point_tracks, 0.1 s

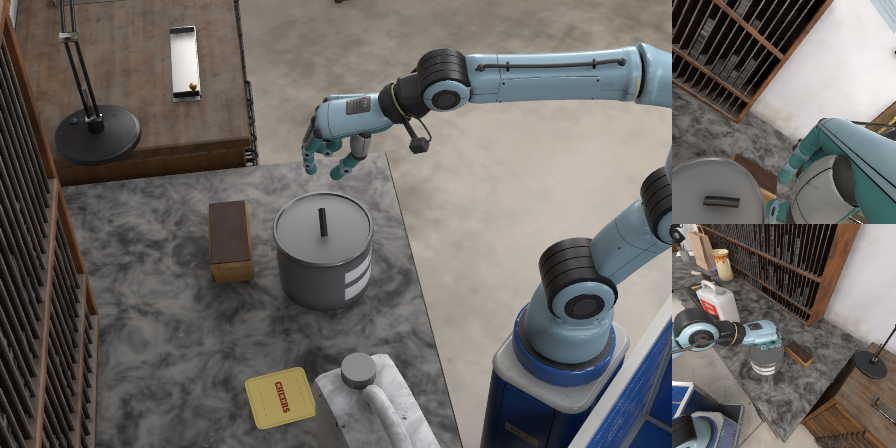R -19 -91 1683, -29 61 74, -96 -21 -20, 10, tips 18 36 148, 18 76 149, 7 52 89, -12 48 78, -25 46 70. Camera 1378, -2 -69 -72
0: (344.6, 118.3, 1.595)
1: (332.2, 169.9, 1.686)
2: (314.7, 165.9, 1.680)
3: (0.018, 0.036, 0.148)
4: (0.018, 0.076, 0.149)
5: (0.007, 0.052, 0.089)
6: (-0.012, 0.048, 0.078)
7: (-0.025, 0.046, 0.070)

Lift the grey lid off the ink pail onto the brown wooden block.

0: (355.7, 138.0, 1.560)
1: (346.2, 181.3, 1.663)
2: (326.6, 179.8, 1.655)
3: (0.018, 0.033, 0.148)
4: (0.017, 0.078, 0.150)
7: (-0.025, 0.046, 0.071)
